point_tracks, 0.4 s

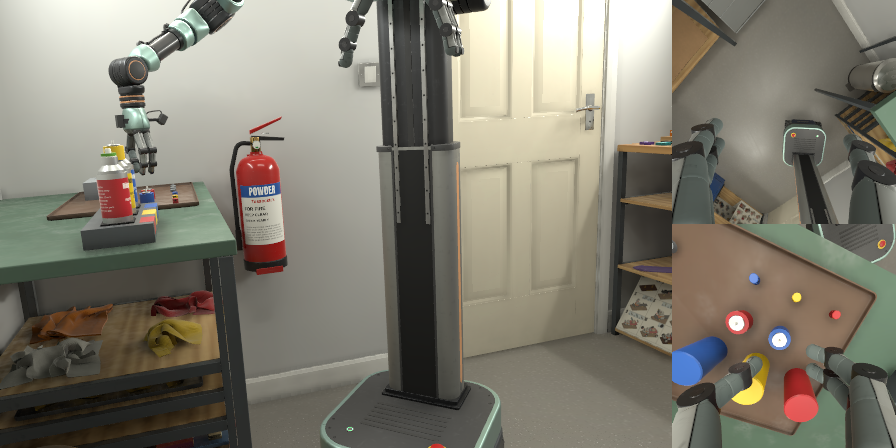R -493 -143 1382, 6 98 20, 67 11 -74, 47, tips 0 -32 145, 12 32 147, -12 32 147. L 79 -224 704, 6 98 20, -88 -4 48, 126, tips 0 75 145, 12 -74 147, -12 -74 147. Base. Camera 1058, -6 -98 -20
0: (133.8, 118.2, 1.358)
1: (134.9, 166.0, 1.407)
2: (145.7, 166.8, 1.358)
3: (0.000, -0.032, 0.145)
4: (0.012, 0.032, 0.147)
5: (-0.012, 0.032, 0.147)
10: (392.5, -51.4, 0.680)
11: (345.9, 55.1, 0.738)
12: (452.0, 42.4, 0.669)
13: (0.000, 0.075, 0.145)
14: (0.012, -0.074, 0.147)
15: (-0.012, -0.074, 0.147)
base: (0.000, 0.000, 0.000)

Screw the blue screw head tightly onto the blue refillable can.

0: (136.9, 129.9, 1.378)
1: (136.8, 176.9, 1.424)
2: (149.5, 177.8, 1.378)
10: (392.6, -51.4, 0.680)
11: (346.1, 55.1, 0.738)
12: (452.1, 42.4, 0.669)
